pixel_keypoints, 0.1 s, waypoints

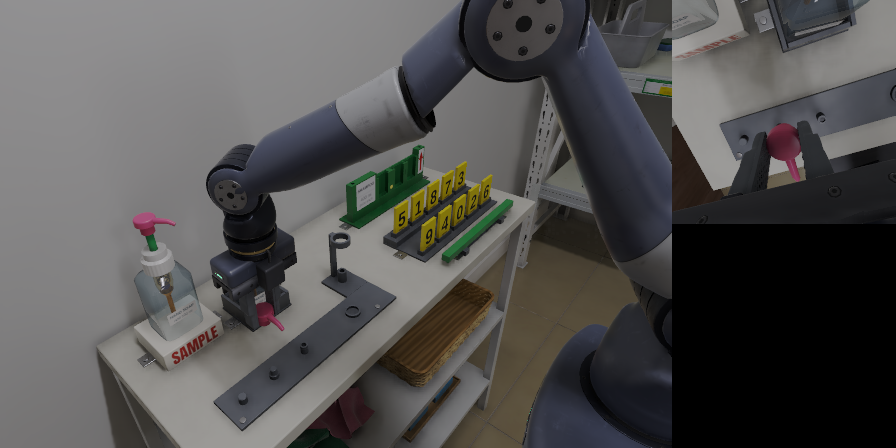R -110 130 676, 1 82 57, 70 -42 59, 29. Base. Camera 1400, -4 -84 -54

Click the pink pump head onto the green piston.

R405460519405569523425550515 B500500500
